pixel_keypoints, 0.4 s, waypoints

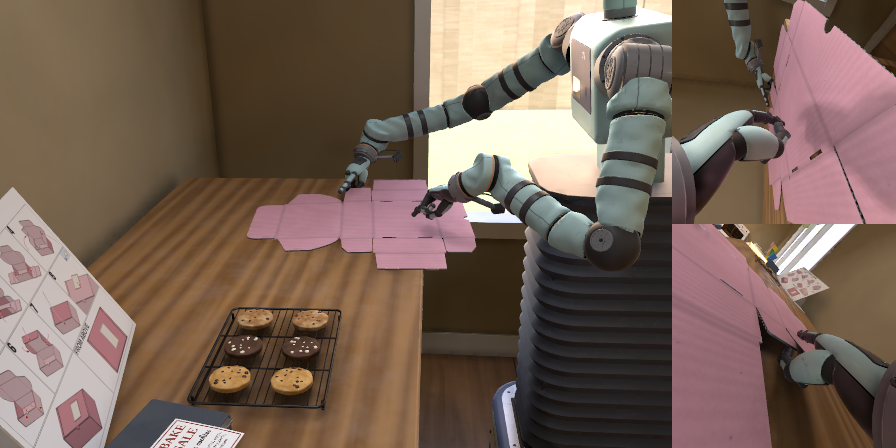R 44 -67 1785, -14 98 11, -55 2 -84, 0, tips 28 66 80, 23 121 82, 4 33 53. L 186 -2 1474, -55 80 24, 34 48 -81, 0, tips 27 -66 79, 24 -92 102, 4 -34 54. Base. Camera 1378, -3 -93 -37

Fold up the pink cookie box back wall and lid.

R523393500t500501500i500500499m500500500 L613451505583520504579513504t500500500i500500500m500501501 B500499500
